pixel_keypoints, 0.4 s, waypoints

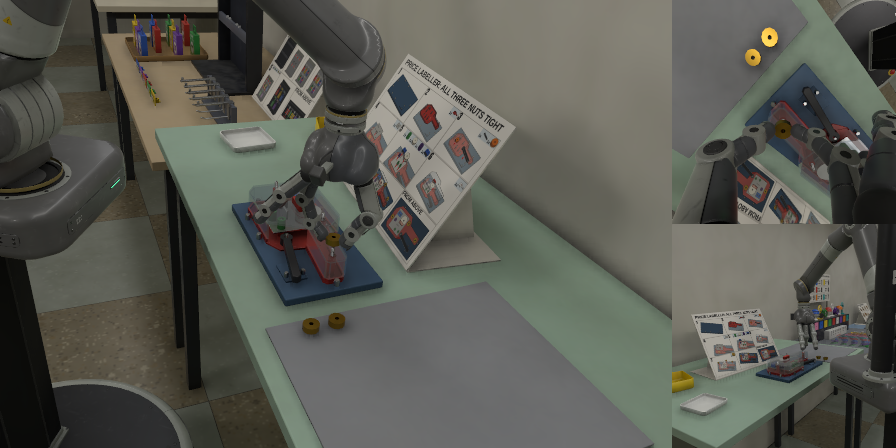R -4 12 938, -9 86 51, -91 -28 31, 20, tips 0 -24 175, 30 116 164, 0 19 177, -30 116 164. Base. Camera 1450, 9 -86 -51

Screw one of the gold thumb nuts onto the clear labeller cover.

R504410502504516504489509499t500509497i500511492m500487495r500510492
